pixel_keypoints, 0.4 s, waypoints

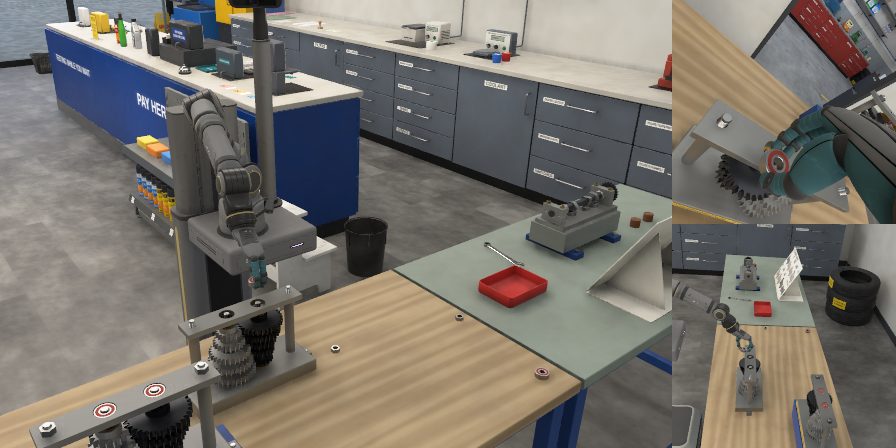R -173 121 1405, 0 91 42, 36 39 -85, 25, tips 13 20 104, 20 57 106, 5 58 105. Base. Camera 1733, 0 -91 -41

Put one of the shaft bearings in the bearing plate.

R418521480419591476423601484t501511498i499493498m500495498 B500500500
